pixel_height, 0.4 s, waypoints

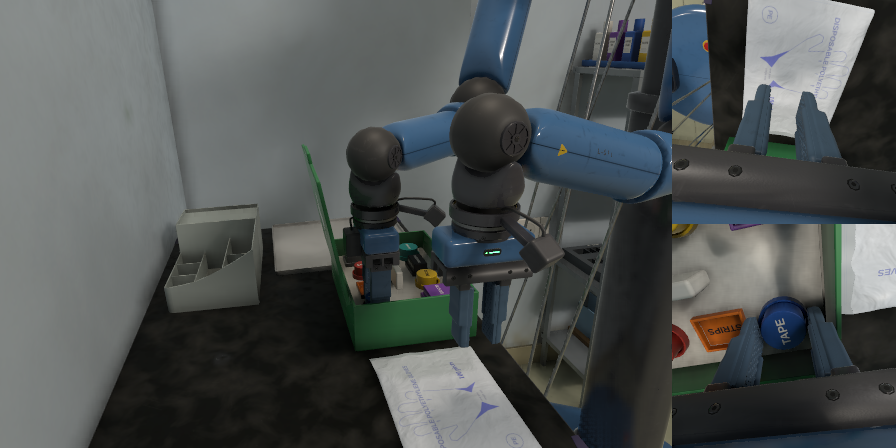R 45 367 648, 0 100 0, 14 0 -99, 43. L 144 310 462, 0 100 0, -99 0 -14, 26. Base. Camera 432, -2 35 94, 100 5 0

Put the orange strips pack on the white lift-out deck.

R376277093500499500500 L475329122 B500500500
